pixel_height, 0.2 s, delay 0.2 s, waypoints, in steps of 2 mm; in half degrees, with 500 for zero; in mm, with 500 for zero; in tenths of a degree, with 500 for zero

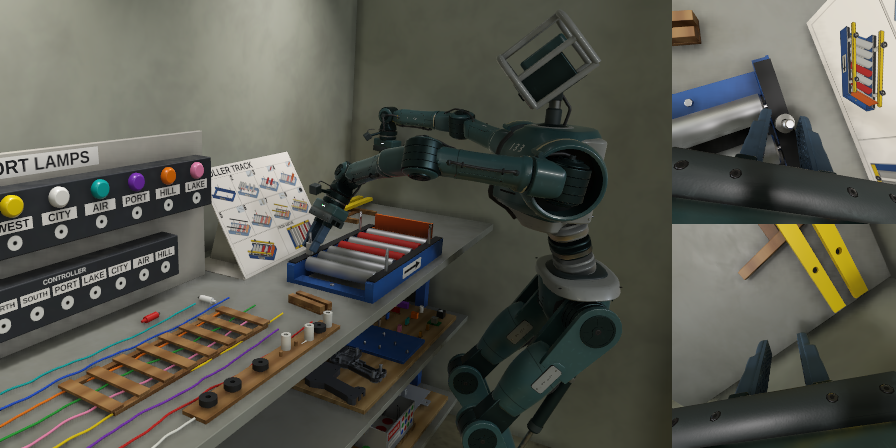R 202 394 2192, 0 100 0, -56 0 83, 30. L -48 468 1472, -45 86 -26, -49 1 87, 30. Base. Camera 1365, 1 27 96, 100 -4 0

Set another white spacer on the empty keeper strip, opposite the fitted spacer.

L310225477501500501502 B500500500
